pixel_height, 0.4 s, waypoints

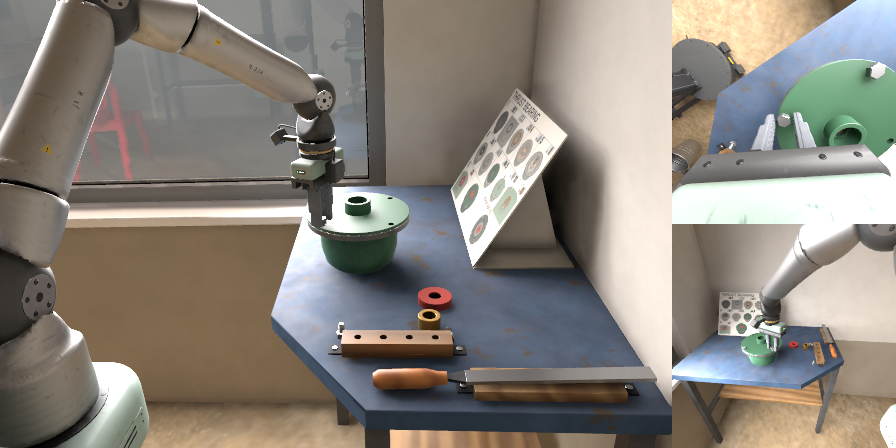R -49 425 974, 0 100 0, 50 0 87, 26. Camera 553, -2 41 91, 100 5 0

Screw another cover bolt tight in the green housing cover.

R321216129500397500500
